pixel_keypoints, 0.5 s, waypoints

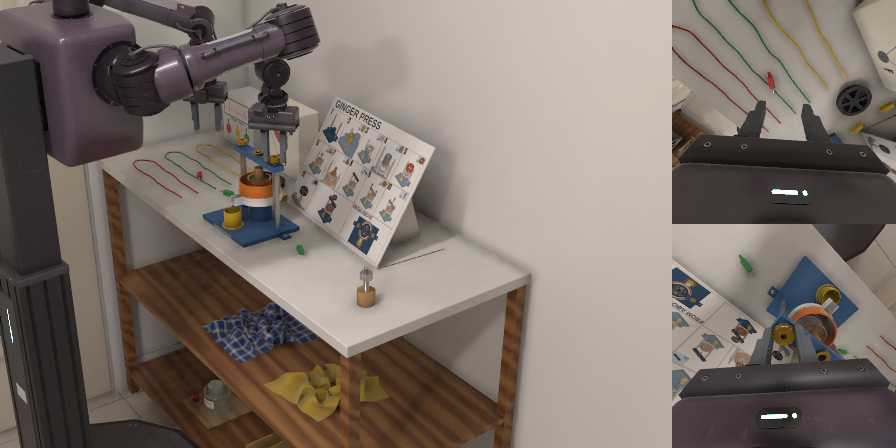R -143 -158 2239, 0 90 44, -98 -9 18, 29. L -345 -263 2563, 0 90 44, 99 7 -15, 48. Base. Camera 1040, 0 -90 -44

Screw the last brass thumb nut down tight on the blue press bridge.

R437328500441401499435398501 L369288500384354500359351500 B500500500
